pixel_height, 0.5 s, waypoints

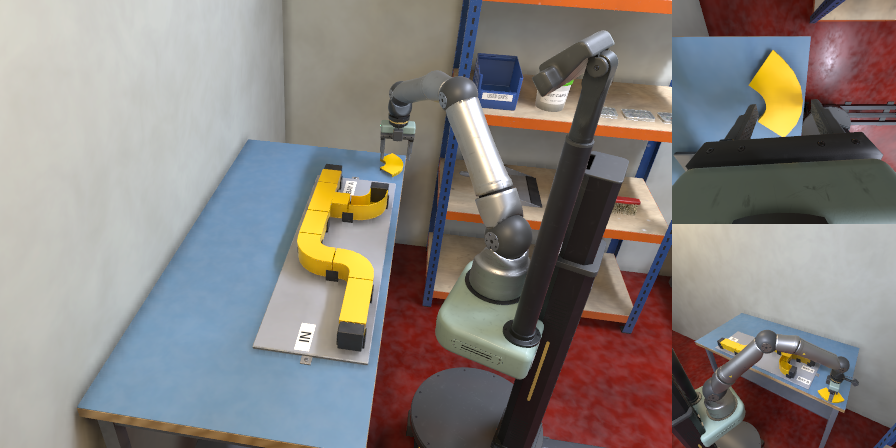R 229 938 1743, 0 100 0, 100 0 -8, 77. Base. Camera 980, 2 58 82, 100 -3 0

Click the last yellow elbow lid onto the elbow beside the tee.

R393162015500499500499 B500500500
